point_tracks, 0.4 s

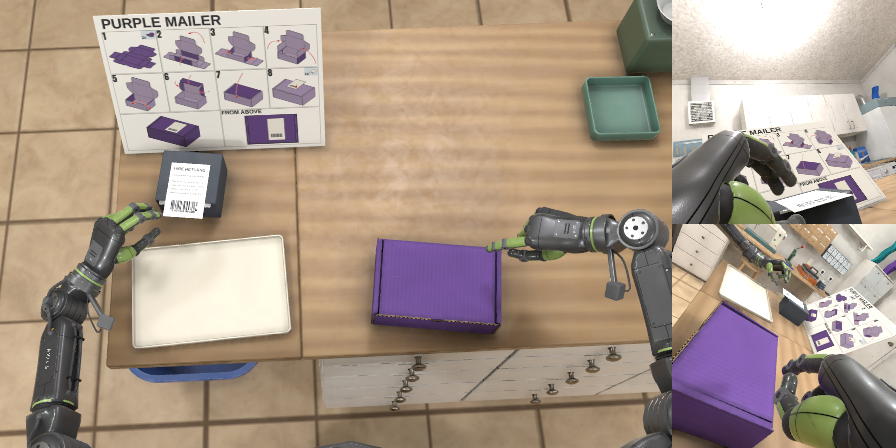R 339 52 1332, -26 31 92, -93 -33 -15, 0, tips 33 78 94, 29 110 121, 5 40 64, -10 38 59, -22 37 55. L -346 0 1392, 69 -40 60, -4 81 59, 25, tips 15 -27 124, 24 -67 125, 6 -67 125, -10 -40 66, -22 -39 60. Base. Camera 2286, 0 -37 -93
0: (557.6, 232.4, 1.222)
1: (527.3, 253.7, 1.334)
2: (517.4, 250.1, 1.331)
3: (0.033, 0.078, 0.094)
4: (0.029, 0.110, 0.121)
5: (0.005, 0.040, 0.064)
6: (-0.010, 0.038, 0.059)
7: (-0.022, 0.037, 0.055)
10: (95.9, 249.9, 1.320)
11: (153.4, 232.6, 1.406)
12: (150.9, 213.2, 1.379)
13: (0.015, -0.027, 0.124)
14: (0.024, -0.067, 0.125)
15: (0.006, -0.067, 0.125)
16: (-0.010, -0.040, 0.066)
17: (-0.022, -0.039, 0.060)
base: (0.000, 0.000, 0.000)

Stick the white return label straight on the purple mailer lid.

0: (557.8, 232.5, 1.222)
1: (527.3, 253.8, 1.334)
2: (517.5, 250.2, 1.331)
4: (0.029, 0.110, 0.122)
7: (-0.022, 0.037, 0.054)
10: (107.4, 244.6, 1.334)
11: (163.6, 227.4, 1.419)
12: (161.4, 208.8, 1.393)
13: (0.015, -0.026, 0.124)
14: (0.024, -0.068, 0.125)
15: (0.006, -0.068, 0.125)
16: (-0.010, -0.041, 0.066)
17: (-0.021, -0.039, 0.060)
